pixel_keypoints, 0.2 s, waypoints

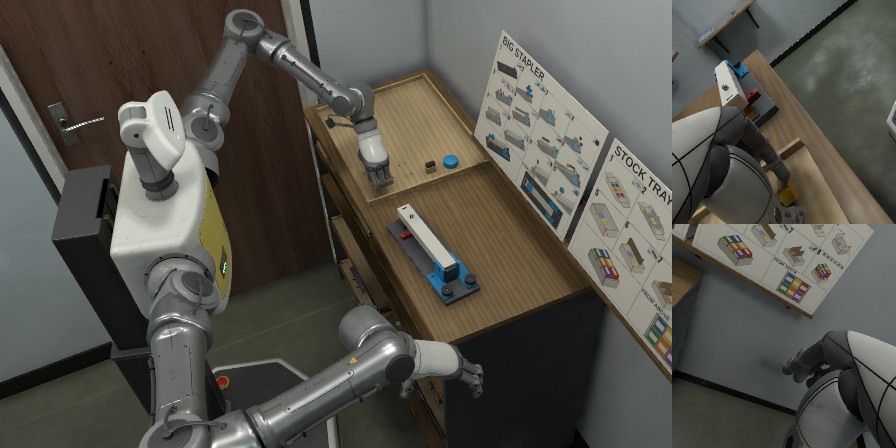R 182 286 1322, 13 68 72, 99 -15 -4, 104, tips 9 -10 133, 25 112 135, 7 113 135, -11 113 131. L 103 -112 2019, 13 68 73, -32 -66 68, 17, tips 15 -27 134, 16 -73 135, 7 -47 81, -11 -43 71. Base. Camera 1428, -13 -68 -72

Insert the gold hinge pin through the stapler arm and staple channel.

R598681500 L532387500t500500501i500500501m500500499r500500501 B500500500
